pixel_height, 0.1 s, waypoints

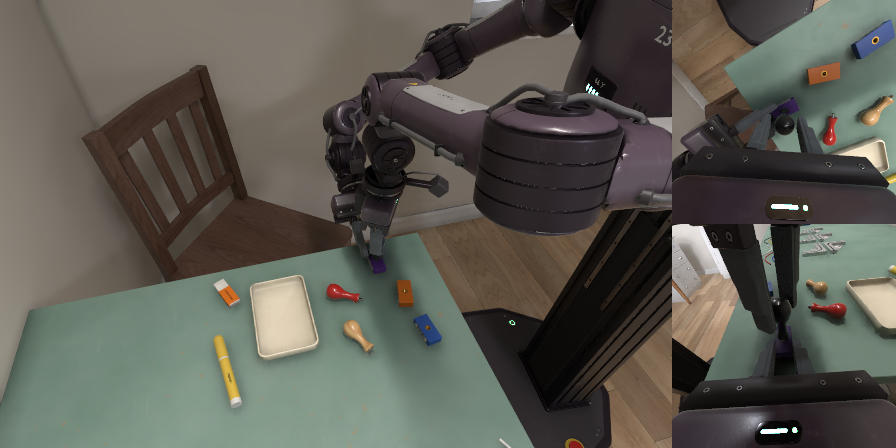R 66 624 545, 23 46 -86, -97 1 -26, 24. L 73 572 524, 0 100 0, -31 0 -95, 37. Camera 642, -1 71 70, 100 1 0

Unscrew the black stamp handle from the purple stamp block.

R372249018500500500477 L378238071500572500500
